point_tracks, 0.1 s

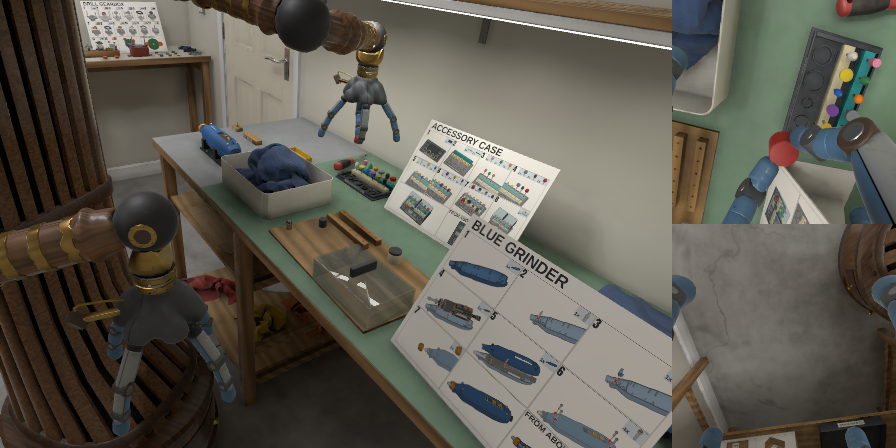R -274 240 762, -7 86 50, 34 -45 83, 195, tips 0 -110 179, 109 0 179, 0 109 179, -109 0 179. L 72 -272 1417, -9 84 54, -6 -54 84, 23, tips 0 21 178, 116 0 177, 0 -22 178, -115 0 177. Base. Camera 663, 7 -86 -50
0: (159.8, 313.4, 0.702)
1: (121.3, 422.2, 0.673)
2: (205.6, 327.6, 0.851)
3: (0.000, -0.110, 0.179)
4: (0.109, 0.000, 0.179)
5: (0.000, 0.109, 0.179)
6: (-0.109, 0.000, 0.179)
10: (363.4, 95.3, 1.353)
11: (357.8, 131.4, 1.435)
12: (359.3, 136.8, 1.399)
13: (0.000, 0.021, 0.178)
14: (0.116, 0.000, 0.177)
15: (0.000, -0.022, 0.178)
16: (-0.115, 0.000, 0.177)
base: (0.000, 0.000, 0.000)

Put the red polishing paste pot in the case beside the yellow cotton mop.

0: (159.9, 313.3, 0.703)
1: (121.4, 422.0, 0.673)
2: (205.6, 327.6, 0.852)
10: (362.0, 96.6, 1.403)
11: (356.7, 132.2, 1.480)
12: (357.6, 135.7, 1.456)
13: (0.000, 0.016, 0.176)
15: (0.000, -0.013, 0.174)
